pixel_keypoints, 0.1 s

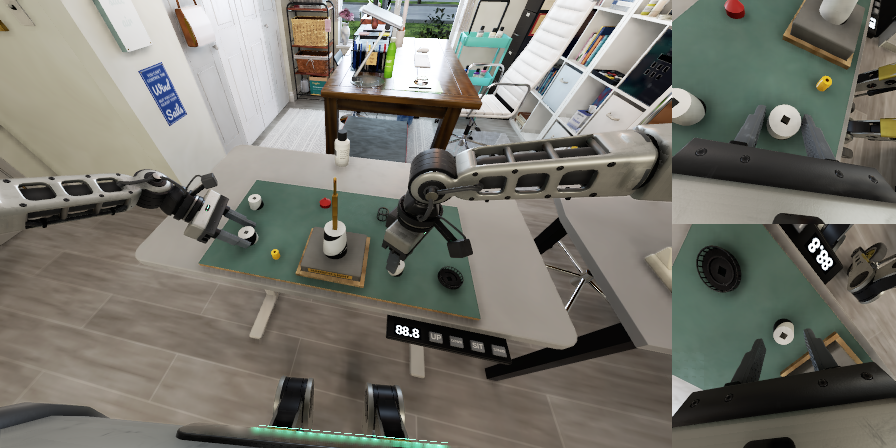R 137 71 474, 0 66 75, -69 55 -48, 55. L -221 24 559, 71 45 54, 3 75 -66, 50. Base. Head 4 49. Camera 470, 0 -66 -75

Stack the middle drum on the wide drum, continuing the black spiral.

R578491500 L362480503408531503414498503 B500500500 E500500
